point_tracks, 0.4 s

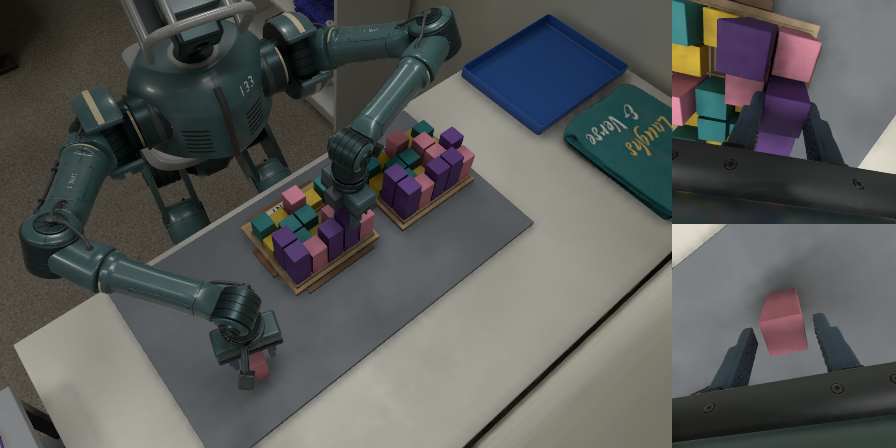R -150 240 1006, -1 53 85, -93 30 -20, 57. L 22 -16 1122, -1 53 85, 63 67 -40, 37. Base. Camera 1075, 1 -53 -85
0: (243.8, 331.1, 0.904)
1: (272.6, 348.0, 1.014)
2: (232.0, 362.8, 0.998)
10: (347.8, 180.1, 1.020)
11: (355.0, 224.7, 1.110)
12: (337.0, 206.0, 1.133)
base: (0.000, 0.000, 0.000)

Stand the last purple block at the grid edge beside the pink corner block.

0: (244.4, 332.9, 0.912)
1: (272.9, 349.4, 1.022)
2: (232.7, 364.2, 1.006)
10: (347.6, 183.4, 1.028)
11: (348.9, 221.3, 1.126)
12: (342.7, 214.8, 1.134)
